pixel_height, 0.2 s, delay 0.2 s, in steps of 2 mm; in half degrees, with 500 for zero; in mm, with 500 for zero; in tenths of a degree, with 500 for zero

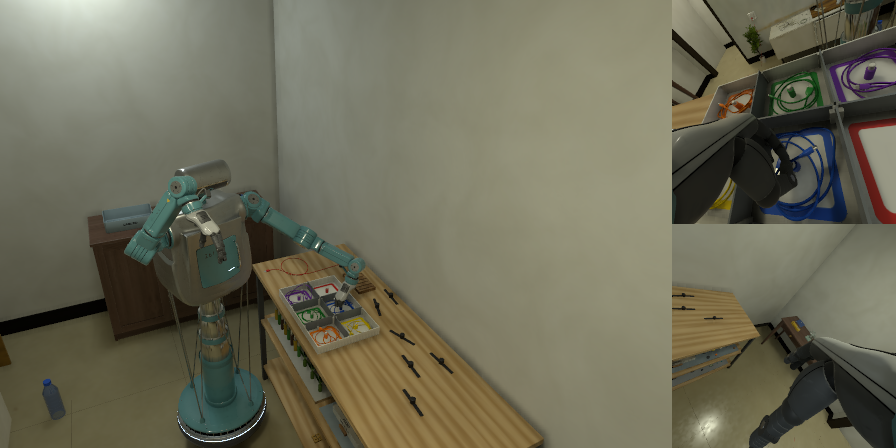R -374 767 1274, 0 100 0, 73 0 -68, 96, tips 15 -12 123, 21 106 124, 4 106 125. L 63 1367 1810, 1 94 34, 53 -29 80, 0, tips 18 -38 107, 20 -51 108, 6 -44 67. Base. Camera 1406, 1 46 89, 100 -3 0

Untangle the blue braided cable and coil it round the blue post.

R211250319 L336305017494499506500t500498499i500504498m500500501
